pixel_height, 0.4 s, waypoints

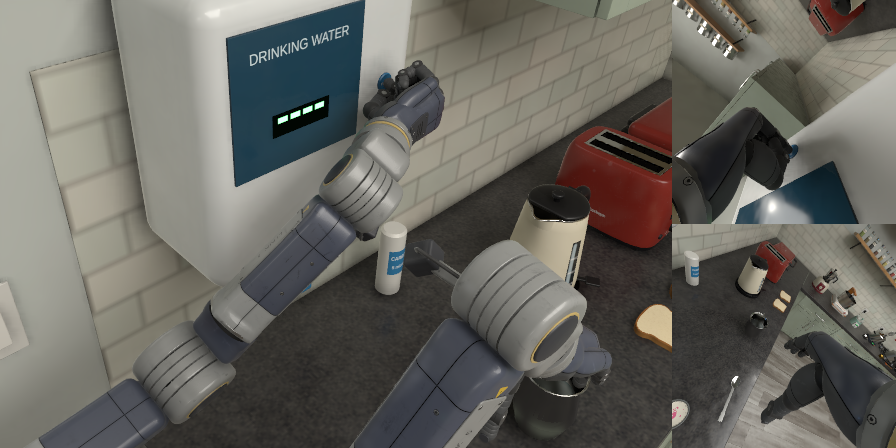R 207 512 408, 0 100 0, 72 0 69, 96, tips 15 -12 123, 21 106 124, 4 106 125, -13 107 122, -28 104 102. L 87 369 796, -31 -13 94, -95 3 -30, 0, tips 21 -44 80, 18 -47 124, 6 -44 75, -10 -40 66, -22 -38 60. Camera 932, 3 60 80, 100 -4 0

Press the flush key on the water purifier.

R524394420500500500500 L382079564500499500500t500500500i499499500m500500500r500500500l500500501
